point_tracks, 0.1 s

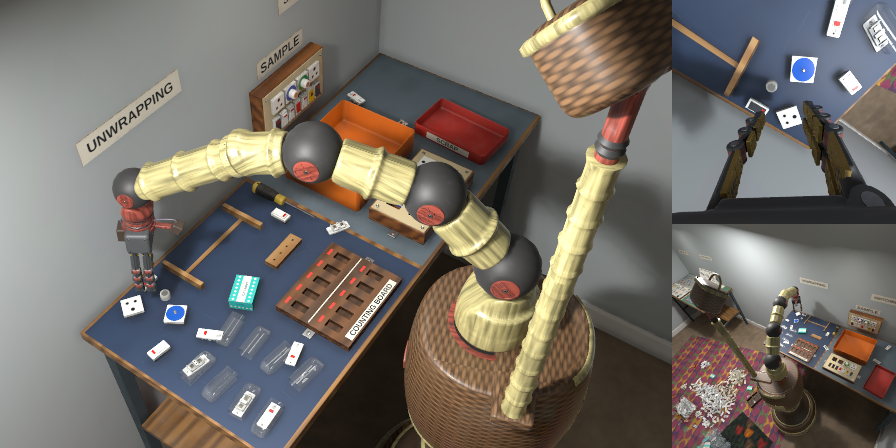R -433 112 1695, -9 66 74, 6 75 -66, 55. Base. Camera 1474, 0 -66 -75
0: (140.6, 237.7, 1.606)
1: (147.9, 258.9, 1.720)
2: (144.3, 285.0, 1.670)
base: (0.000, 0.000, 0.000)

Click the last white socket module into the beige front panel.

0: (123.2, 249.9, 1.627)
1: (126.2, 271.6, 1.738)
2: (130.6, 296.6, 1.690)
